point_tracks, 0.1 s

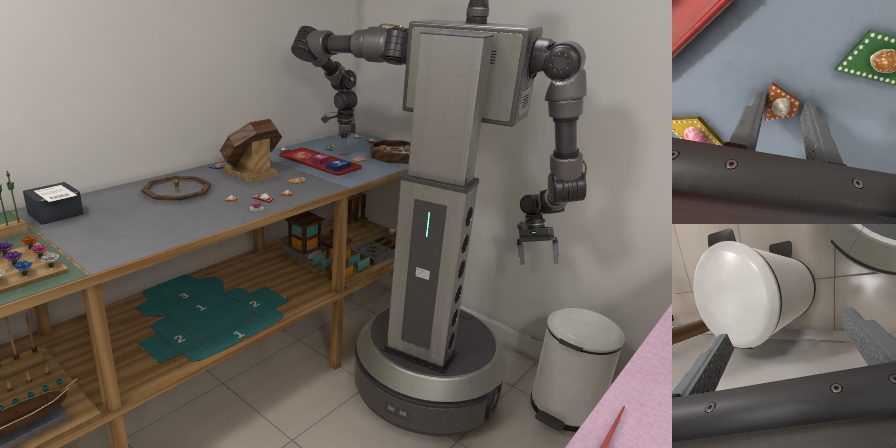R 737 134 1955, 9 100 -1, -77 8 64, 110. L 33 -309 2249, -3 91 40, 2 -40 91, 36. Base. Camera 1423, 3 -91 -40
0: (534.8, 227.1, 1.956)
1: (556.3, 259.4, 1.913)
2: (520.2, 260.6, 1.996)
10: (343.9, 120.8, 2.201)
11: (342.9, 147.4, 2.275)
12: (342.7, 151.1, 2.223)
base: (0.000, 0.000, 0.000)

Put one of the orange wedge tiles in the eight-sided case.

10: (344.0, 121.3, 2.201)
11: (343.0, 148.0, 2.274)
12: (342.9, 151.6, 2.225)
